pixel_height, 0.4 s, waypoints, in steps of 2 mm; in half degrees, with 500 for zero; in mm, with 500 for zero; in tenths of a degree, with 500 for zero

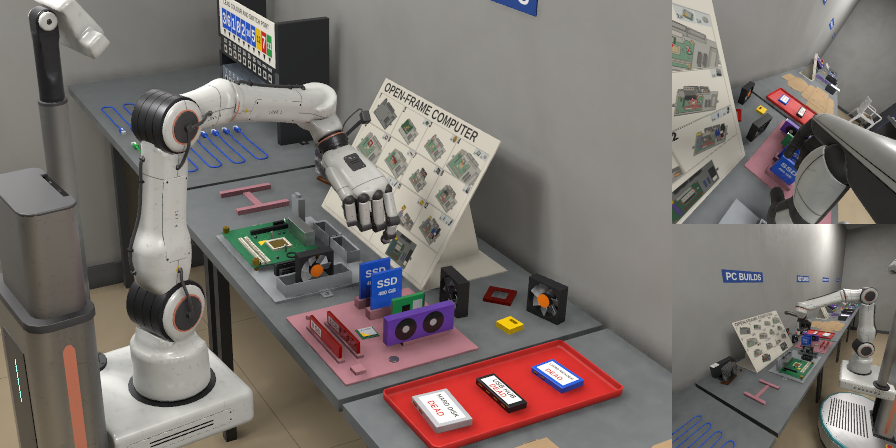R 77 948 1991, 11 99 3, 57 -4 -82, 36, tips 21 27 164, 21 107 168, 9 62 105, -14 58 94, -30 56 85. Base. Camera 1888, 0 42 91, 100 0 0

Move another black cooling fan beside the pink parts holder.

R449239473507495494527t500481512i500518510m500501500r500500500l500500500 B500500500
